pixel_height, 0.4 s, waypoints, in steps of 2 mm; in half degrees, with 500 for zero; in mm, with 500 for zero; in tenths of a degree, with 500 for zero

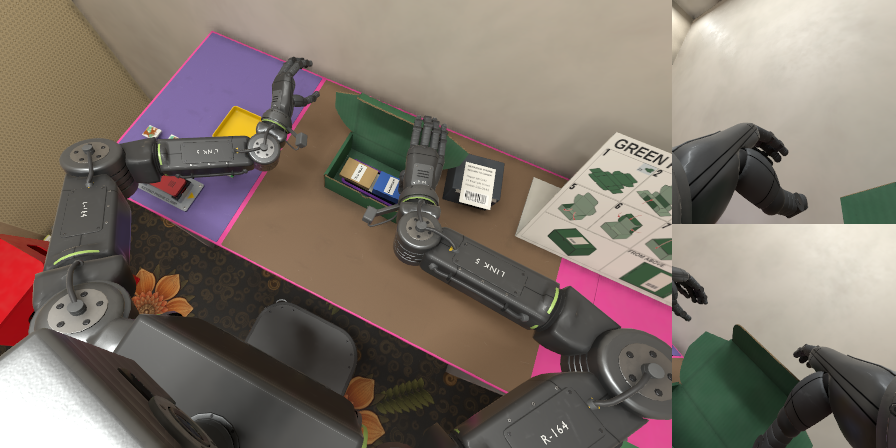R 161 527 317, 13 75 65, 14 -66 73, 81, tips 16 -29 92, 18 111 90, 4 111 91, -11 112 88, -27 105 70. L -42 546 520, 65 34 68, 28 72 -63, 50, tips 12 -8 105, 17 -71 106, 3 -70 105, -11 -71 102, -23 -72 92. Base. Camera 1556, 2 95 32, 100 -2 0

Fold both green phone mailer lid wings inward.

R416159516t497506504i500490507m499490507r500490507l503494507 L310079505500500500501t500500500i500500500m500500500r500500500 B500500500
